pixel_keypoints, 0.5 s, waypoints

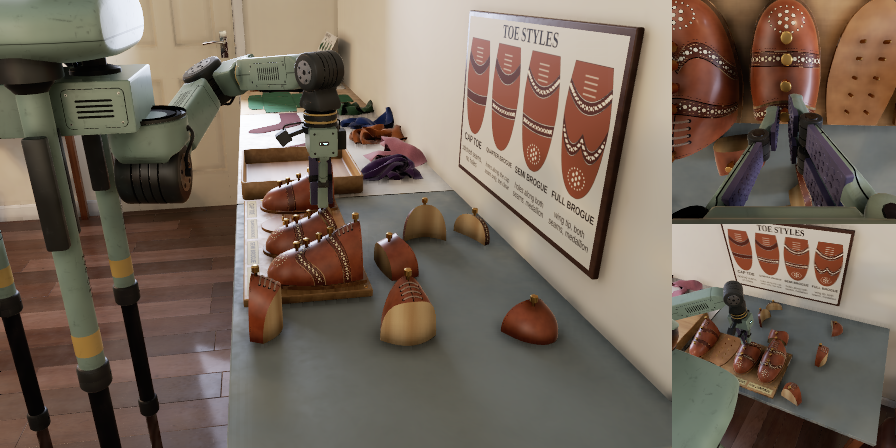R -27 -52 1123, 1 92 39, -16 -38 91, 9. Base. Camera 1312, -1 -92 -39

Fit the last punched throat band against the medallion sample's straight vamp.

R484374501487468494483456508 B500500500
